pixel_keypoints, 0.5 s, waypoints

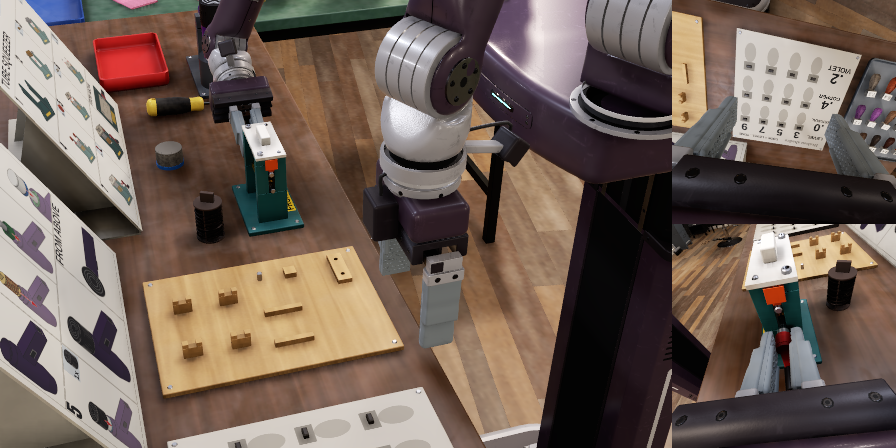R -129 -123 1415, 27 82 -51, -96 16 -24, 17. L 71 64 812, 0 82 58, 29 55 -78, 94. Base. Camera 767, 0 -82 -57

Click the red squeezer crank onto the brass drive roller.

R401297500434377502401384499 L583434502600662501555547501 B500500500
